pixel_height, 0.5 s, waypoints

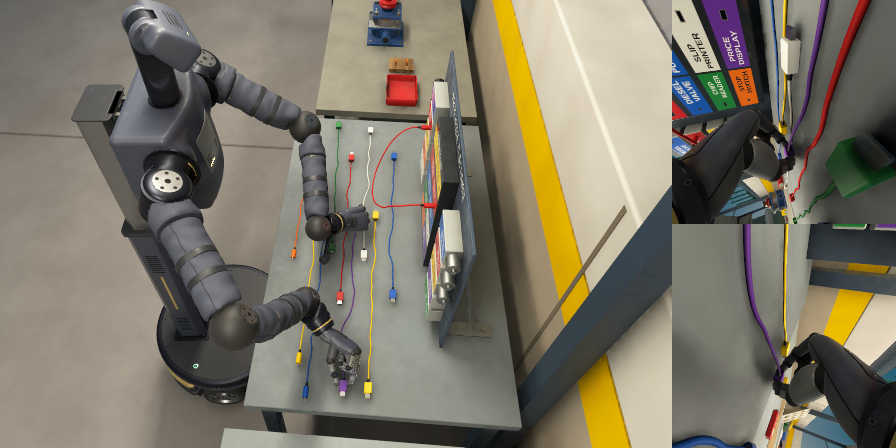R 18 1239 486, -5 57 -82, 100 0 -5, 6, tips 15 31 124, 16 60 125, 7 44 66, -10 41 58, -21 40 52. L 64 1240 1017, 6 58 81, -100 0 7, 5, tips 15 -32 124, 15 -61 126, 6 -44 68, -10 -40 60, -21 -39 54. Base. Camera 1260, 0 78 62, 100 0 0

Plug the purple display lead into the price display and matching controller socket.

R352360056500476500494t502515495i502486495m500500498r500501498l500501499 L364218042500525500495t501485495i503517494m500500495r500499497l500499497 B500500500
